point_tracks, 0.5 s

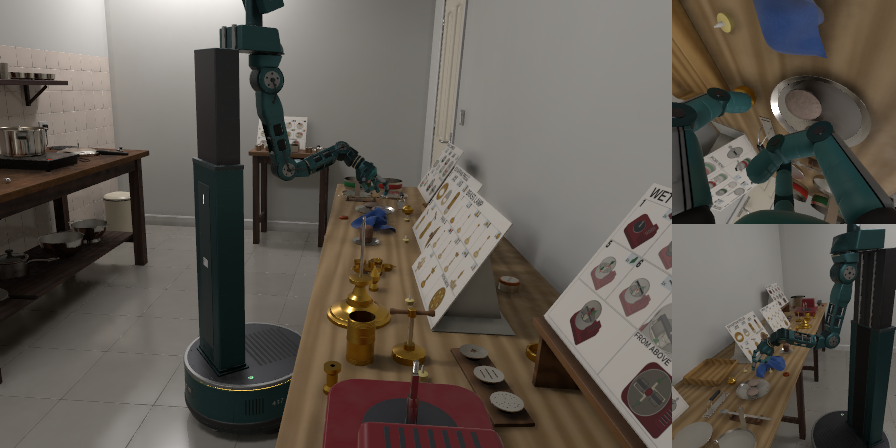R 176 -126 2148, 44 79 42, -73 5 68, 57, tips 0 -44 146, -19 -11 99, -39 22 153. Base. Camera 535, 4 -96 -26
0: (364.4, 170.1, 2.097)
1: (383.3, 192.7, 2.122)
2: (369.2, 194.3, 2.174)
3: (0.000, -0.044, 0.146)
4: (-0.019, -0.011, 0.099)
5: (-0.039, 0.022, 0.153)
base: (0.000, 0.000, 0.000)

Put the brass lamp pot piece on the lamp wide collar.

0: (388.7, 170.5, 2.105)
1: (404.4, 192.5, 2.156)
2: (387.9, 193.3, 2.192)
4: (-0.019, -0.010, 0.099)
5: (-0.038, 0.022, 0.153)
